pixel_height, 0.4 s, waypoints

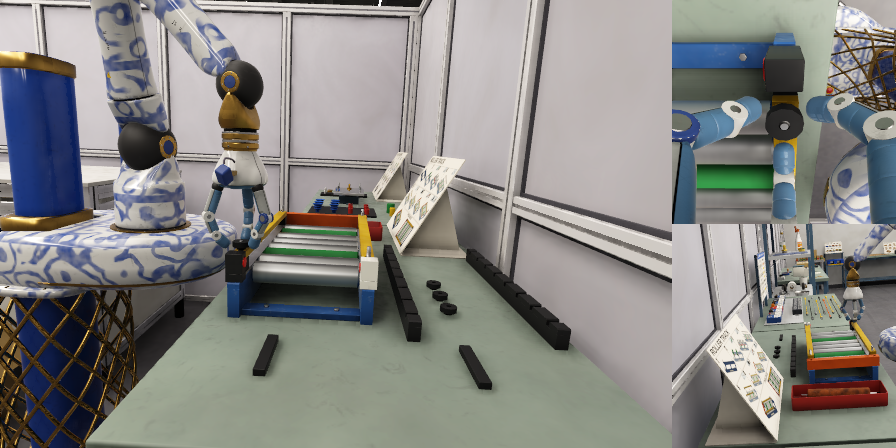R -156 162 674, 0 100 0, -85 0 53, 39, tips 0 -27 146, 24 14 147, -24 14 147. Base. Camera 286, 1 19 98, 100 -4 0

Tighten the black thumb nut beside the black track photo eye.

R240237124499495500499t500500500i500500500m501500500 B500500500
